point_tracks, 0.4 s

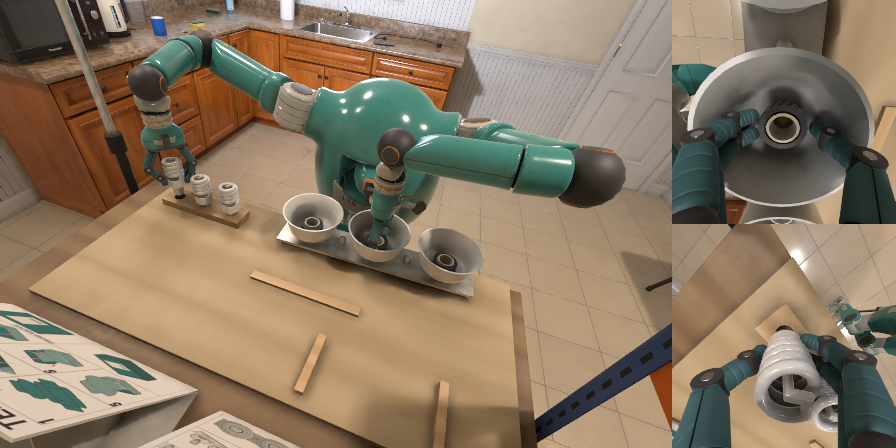R -416 -119 830, -8 75 65, 82 -32 47, 33, tips 0 -25 145, 12 25 146, -12 25 146. L 95 37 745, -7 75 65, -34 60 -73, 56, tips 0 37 146, 12 -36 147, -12 -36 147. Base. Camera 1462, 9 -75 -65
0: (161.2, 133.4, 0.752)
1: (162.8, 179.5, 0.817)
2: (184.5, 174.4, 0.842)
3: (0.000, -0.025, 0.145)
4: (0.012, 0.025, 0.146)
5: (-0.012, 0.025, 0.146)
10: (384.8, 197.1, 0.666)
11: (371.7, 249.6, 0.717)
12: (379.7, 228.9, 0.772)
13: (0.000, 0.037, 0.146)
14: (0.012, -0.036, 0.147)
15: (-0.012, -0.036, 0.147)
base: (0.000, 0.000, 0.000)

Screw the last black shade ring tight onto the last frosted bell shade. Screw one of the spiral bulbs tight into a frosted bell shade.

0: (161.3, 133.4, 0.751)
1: (165.8, 178.8, 0.821)
2: (181.6, 175.0, 0.839)
3: (0.000, -0.005, 0.138)
4: (0.012, 0.010, 0.142)
5: (-0.012, 0.010, 0.142)
10: (385.6, 197.1, 0.667)
11: (386.4, 248.1, 0.725)
12: (367.1, 230.2, 0.766)
13: (0.000, 0.032, 0.146)
14: (0.012, -0.032, 0.147)
15: (-0.012, -0.032, 0.147)
